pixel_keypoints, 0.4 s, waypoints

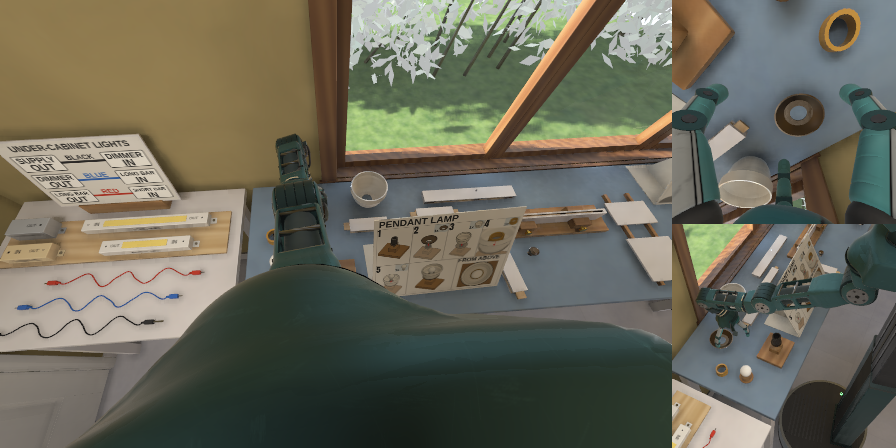R -91 -35 880, 0 46 89, -42 -81 42, 140, tips 0 -78 153, 68 39 153, -68 39 153. Base. Camera 1687, 0 -46 -89

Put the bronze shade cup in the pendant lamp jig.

R468449502489495519455465484t500502500i493496500m507496500
